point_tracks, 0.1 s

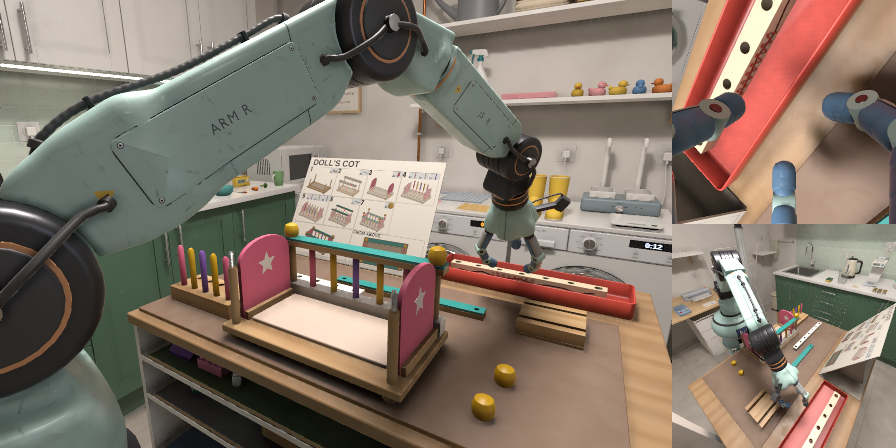R 356 67 781, 31 72 62, -47 68 -56, 58, tips 0 -37 147, 32 18 147, -32 19 147. Base. Camera 354, -1 -97 -24
0: (509.4, 212.0, 0.707)
1: (515.1, 242.3, 0.803)
2: (506.8, 270.4, 0.760)
3: (0.000, -0.037, 0.147)
4: (0.032, 0.018, 0.147)
5: (-0.032, 0.019, 0.147)
base: (0.000, 0.000, 0.000)

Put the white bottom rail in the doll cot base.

0: (504.4, 206.3, 0.692)
1: (498.6, 243.3, 0.791)
2: (498.4, 269.8, 0.734)
